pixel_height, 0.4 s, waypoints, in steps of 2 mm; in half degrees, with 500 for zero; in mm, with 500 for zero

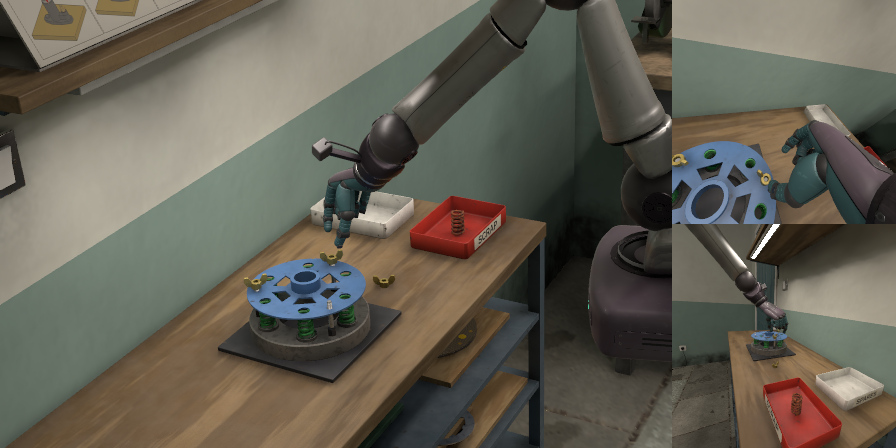R -71 836 1653, -29 95 -9, -29 0 96, 29, tips 15 17 124, 15 77 126, 6 44 74, -10 40 65, -22 40 59. Camera 1815, -4 44 89, 100 8 0

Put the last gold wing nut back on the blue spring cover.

R381241463501519498501t500500500i500500500m500500499r500500501l500500500
